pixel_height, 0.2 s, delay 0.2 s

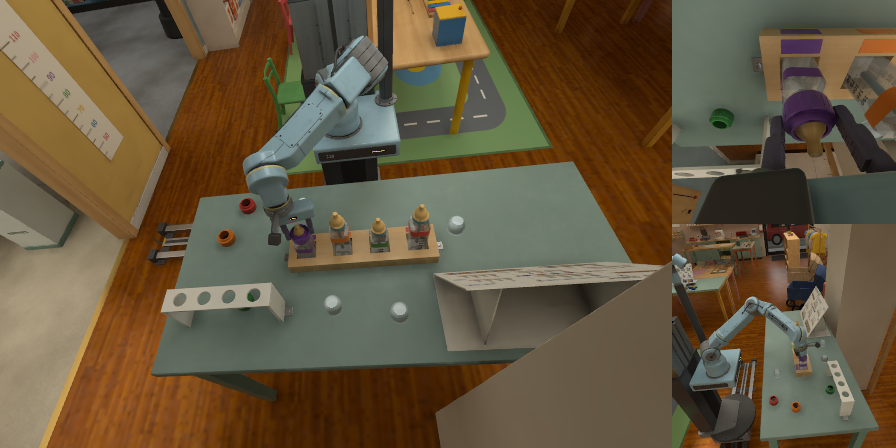R -209 680 439, 4 98 -19, 97 1 23, 49. Base. Camera 806, -11 82 56, 99 13 0

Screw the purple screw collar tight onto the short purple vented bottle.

R292228122501601500494
